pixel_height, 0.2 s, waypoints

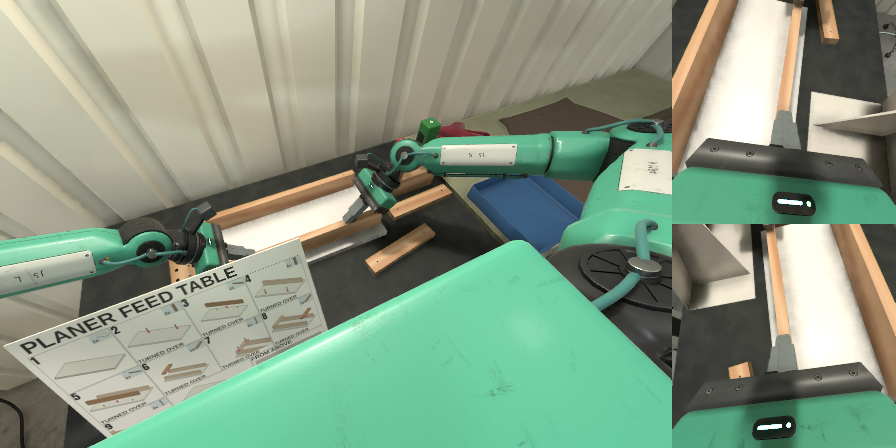R 33 546 407, -61 74 -28, -41 0 91, 0. L -203 547 300, 62 74 28, 41 1 -91, 0. Base. Head -25 55. Camera 649, 0 82 58, 100 0 0

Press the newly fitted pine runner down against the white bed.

R348219093500500500500 L250256091499500500501 B500500500
